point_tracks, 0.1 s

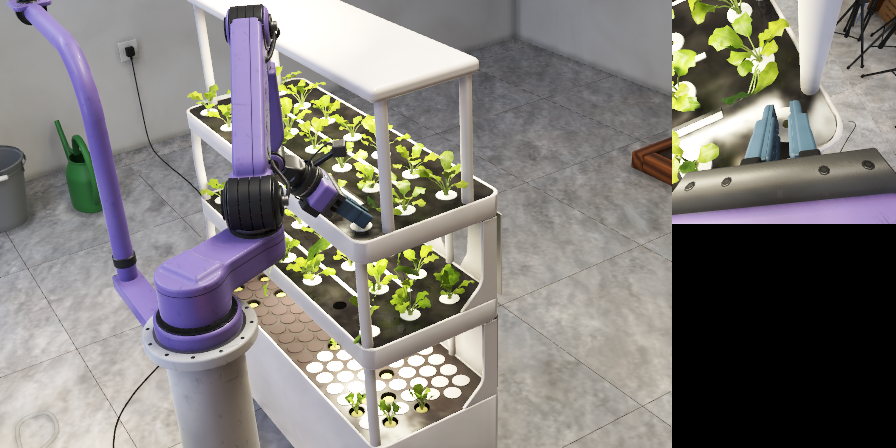R 47 -14 1816, 74 47 47, 26 45 -85, 16. Camera 898, -8 -87 -49
0: (311.3, 183.6, 1.760)
1: (357.5, 211.2, 1.832)
2: (362.9, 219.7, 1.801)

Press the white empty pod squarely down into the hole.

0: (311.5, 185.3, 1.760)
1: (357.4, 213.2, 1.833)
2: (362.8, 221.8, 1.802)
